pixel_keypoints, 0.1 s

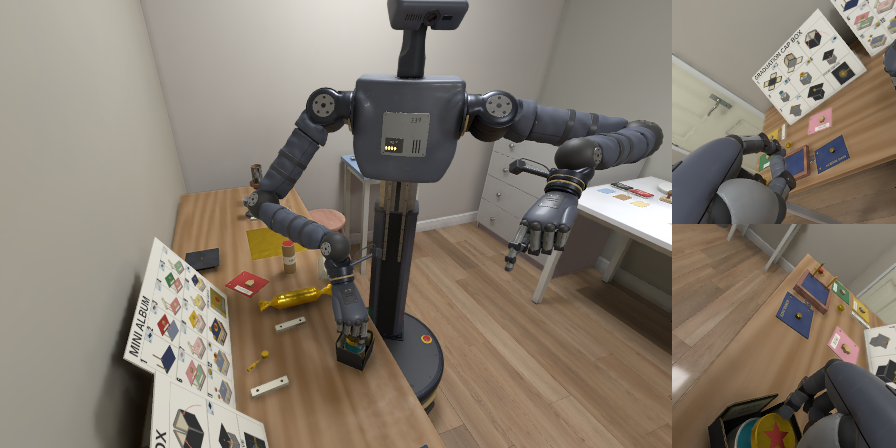R 47 272 807, 0 87 49, 33 46 -82, 23, tips 15 20 124, 15 70 125, 6 45 63, -10 42 56, -22 41 51. L 378 72 639, 0 96 27, 77 -17 61, 0, tips 33 -78 95, 29 -110 121, 5 -40 64, -9 -38 59, -21 -38 54. Base. Camera 711, 0 -87 -49

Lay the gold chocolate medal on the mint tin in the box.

R520617513516665504521677520t501512498i501489498m500500500r500500500l500500500 L703463500i500499500m500500500r500500500l499500500 B500500500
